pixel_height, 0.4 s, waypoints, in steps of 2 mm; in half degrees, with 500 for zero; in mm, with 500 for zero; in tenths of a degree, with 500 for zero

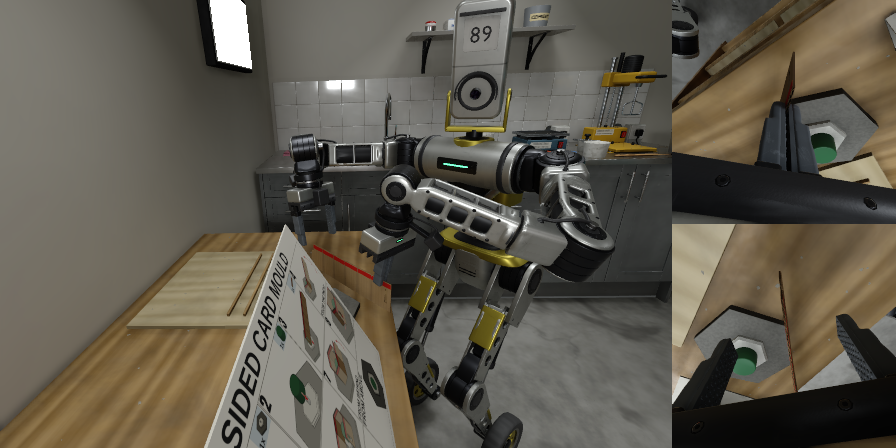R -56 321 773, 10 99 -11, 71 1 71, 88. L 79 356 613, -14 98 16, -76 0 -65, 1. Base. Camera 1276, -1 36 93, 100 3 0

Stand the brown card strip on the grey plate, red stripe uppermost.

R316236474501503500500 L381279459499495499499 B500500500
